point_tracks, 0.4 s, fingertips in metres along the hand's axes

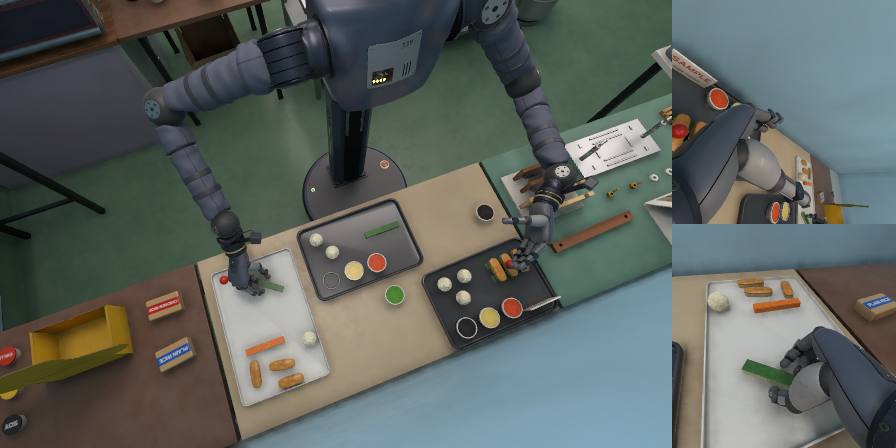R -212 175 1019, 49 40 77, -29 91 -30, 17, tips 15 24 125, 15 69 125, 7 43 74, -10 40 66, -21 39 60. L 432 47 840, -92 35 -20, -34 -94 -7, 96, tips 15 12 123, 21 -106 124, 4 -106 125, -13 -107 122, -28 -104 102. Base. Camera 1041, -1 -31 -95
0: (233.6, 270.4, 0.926)
1: (265.1, 276.6, 1.024)
2: (260.7, 288.7, 1.013)
3 thumb: (0.015, 0.024, 0.125)
4 index: (0.015, 0.069, 0.125)
5 middle: (0.007, 0.043, 0.074)
6 ring: (-0.010, 0.040, 0.066)
7 little: (-0.021, 0.039, 0.060)
10: (552.5, 225.4, 0.864)
11: (506.0, 220.1, 0.836)
12: (520.5, 264.9, 0.844)
13 thumb: (0.015, 0.012, 0.123)
14 index: (0.021, -0.106, 0.124)
15 middle: (0.004, -0.106, 0.125)
16 ring: (-0.013, -0.107, 0.122)
17 little: (-0.028, -0.104, 0.102)
base: (0.000, 0.000, 0.000)

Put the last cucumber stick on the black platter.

0: (233.6, 270.4, 0.926)
1: (264.4, 278.5, 1.022)
2: (261.3, 286.8, 1.015)
3 thumb: (0.015, 0.033, 0.125)
4 index: (0.015, 0.060, 0.126)
5 middle: (0.006, 0.043, 0.074)
7 little: (-0.021, 0.040, 0.060)
10: (552.6, 225.3, 0.864)
11: (506.1, 220.1, 0.836)
12: (520.5, 264.8, 0.844)
